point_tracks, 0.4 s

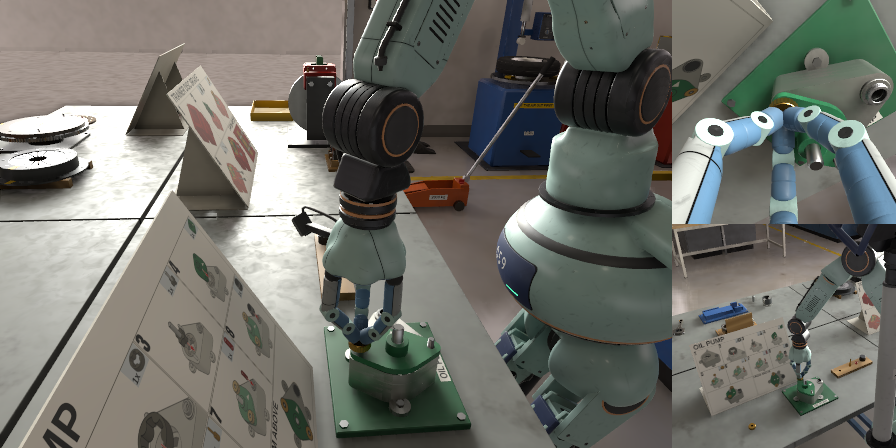R 30 127 556, -2 89 45, 91 -17 38, 0, tips 0 -9 147, 6 3 147, -6 3 147. Base. Camera 456, 2 -89 -45
0: (364.8, 240.9, 0.502)
1: (352.4, 330.3, 0.552)
2: (367.2, 326.1, 0.560)
3: (0.000, -0.009, 0.147)
4: (0.006, 0.003, 0.147)
5: (-0.006, 0.003, 0.147)
base: (0.000, 0.000, 0.000)

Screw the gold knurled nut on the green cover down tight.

0: (364.9, 246.0, 0.505)
1: (351.5, 332.9, 0.558)
2: (367.8, 332.1, 0.560)
3: (0.000, -0.001, 0.144)
4: (-0.003, -0.002, 0.142)
5: (0.002, -0.002, 0.142)
